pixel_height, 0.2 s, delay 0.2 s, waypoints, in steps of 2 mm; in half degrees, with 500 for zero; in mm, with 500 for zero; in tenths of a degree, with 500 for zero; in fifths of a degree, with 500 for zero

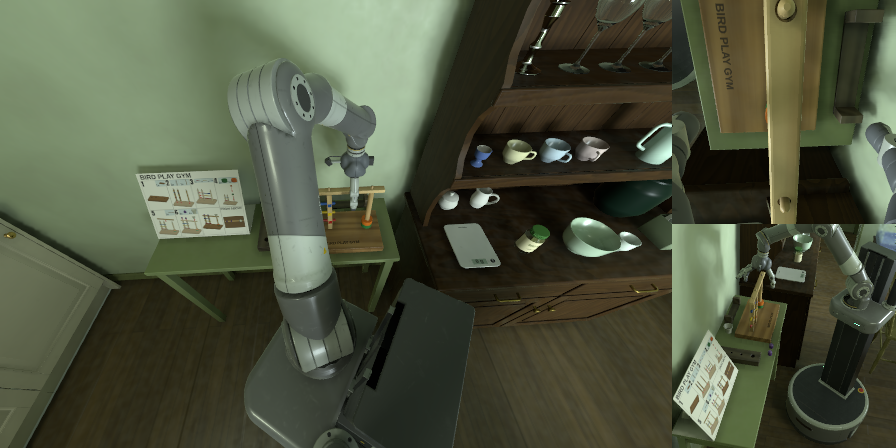R 63 639 674, -1 100 7, -2 -7 100, 144, tips 0 -85 177, 30 124 158, 0 82 179, -30 125 157. Base. Head -62 52. Camera 1693, 0 79 61, 100 0 0

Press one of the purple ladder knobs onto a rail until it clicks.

R343188533511532501472t500512499i500500500m500483500r500500500 B500500500 E504500
